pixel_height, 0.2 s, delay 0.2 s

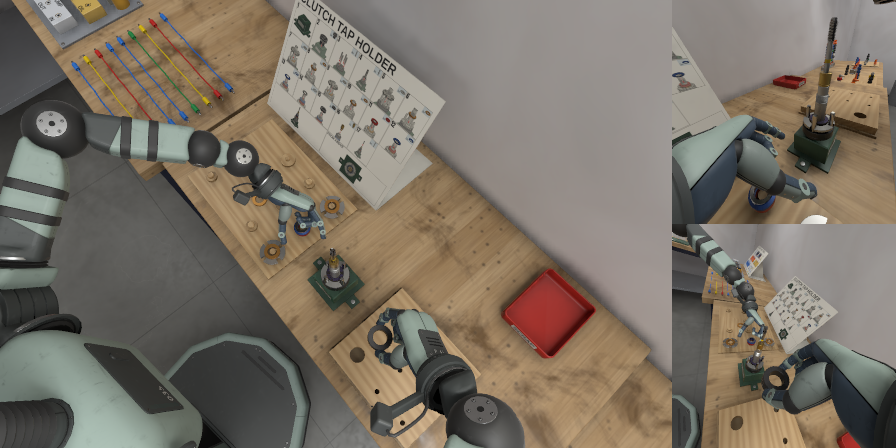R 50 578 61, -44 90 4, 9 0 100, 17, tips 13 19 104, 13 60 105, 5 38 53, -8 37 47. L -89 765 284, 10 70 -71, -99 0 -13, 48, tips 13 2 104, 13 -80 105, 6 -36 62, -8 -34 56. Base. Camera 847, -3 93 38, 100 3 0

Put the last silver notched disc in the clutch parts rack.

R381337270500500500485t502520494i503480494m500500500r500500500 L331251089501499500501t500500500i500500500m500500500r500500500 B500500500
